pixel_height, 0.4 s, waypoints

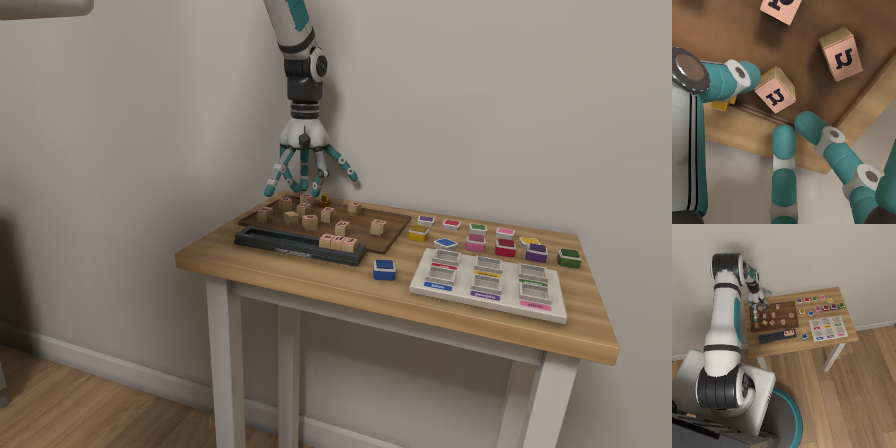R -58 282 963, 1 100 -1, -64 1 77, 32, tips 0 -39 146, 112 -36 129, 9 13 147, -10 13 147, -112 -36 129. Base. Camera 328, 2 36 93, 100 -4 0

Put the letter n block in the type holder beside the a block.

R303193029501500500501t500500499i500500501m500500500r500501500l500500501 B500500500
